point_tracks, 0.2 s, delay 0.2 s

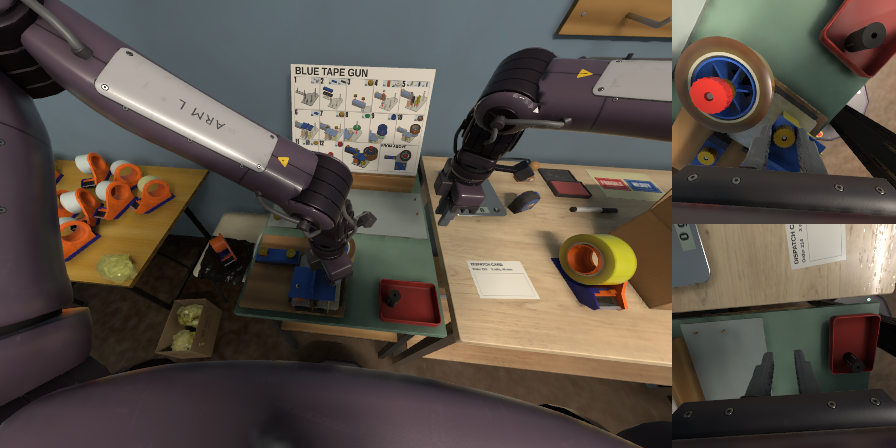R 248 -20 521, 1 61 80, -10 79 -60, 25. L -13 114 513, 0 61 79, 44 71 -55, 30. Base. Head 6 53. Camera 1437, 0 -60 -80
0: (465.1, 174.5, 0.426)
1: (439.8, 207.4, 0.535)
2: (443.4, 222.1, 0.508)
10: (328.0, 244.8, 0.418)
11: (334.1, 282.0, 0.500)
12: (324.8, 263.8, 0.527)
base: (0.000, 0.000, 0.000)
head: (0.099, 0.918)

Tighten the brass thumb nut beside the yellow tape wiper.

0: (465.1, 174.5, 0.426)
1: (439.8, 207.4, 0.535)
2: (443.5, 222.2, 0.508)
10: (328.3, 245.0, 0.417)
11: (340.4, 274.3, 0.511)
12: (318.9, 270.9, 0.516)
head: (0.101, 0.918)
